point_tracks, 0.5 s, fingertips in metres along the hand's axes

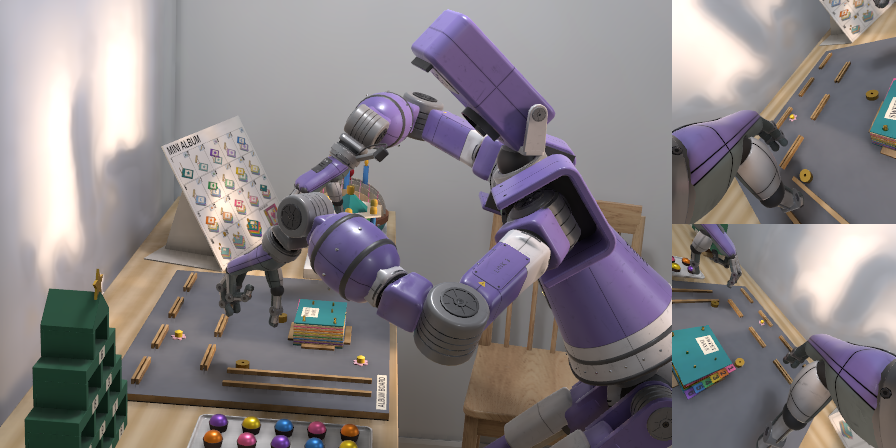R -41 5 2047, -6 96 28, -93 6 -37, 96, tips 16 -12 123, 24 104 125, 7 106 125, -10 41 66. L -138 149 1732, -5 96 28, 85 19 -50, 68, tips 15 -7 124, 24 -89 125, 6 -91 125, -10 -40 66. Base. Camera 763, 6 -96 -28
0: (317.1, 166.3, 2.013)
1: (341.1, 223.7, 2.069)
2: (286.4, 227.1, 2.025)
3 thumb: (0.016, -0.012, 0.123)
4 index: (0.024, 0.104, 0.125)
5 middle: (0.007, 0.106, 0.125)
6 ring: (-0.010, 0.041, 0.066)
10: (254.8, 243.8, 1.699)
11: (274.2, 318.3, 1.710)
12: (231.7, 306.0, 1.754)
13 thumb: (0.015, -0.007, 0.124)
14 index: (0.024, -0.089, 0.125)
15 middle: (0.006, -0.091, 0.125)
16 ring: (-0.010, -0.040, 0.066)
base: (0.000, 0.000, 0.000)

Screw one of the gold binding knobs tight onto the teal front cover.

0: (316.9, 166.2, 2.013)
1: (340.9, 223.5, 2.069)
2: (286.2, 226.9, 2.026)
4 index: (0.024, 0.106, 0.124)
6 ring: (-0.010, 0.040, 0.065)
10: (245.5, 276.9, 1.721)
11: (259.6, 346.2, 1.749)
12: (227.6, 341.2, 1.762)
13 thumb: (0.015, -0.021, 0.124)
14 index: (0.024, -0.072, 0.125)
15 middle: (0.006, -0.074, 0.125)
16 ring: (-0.010, -0.041, 0.065)
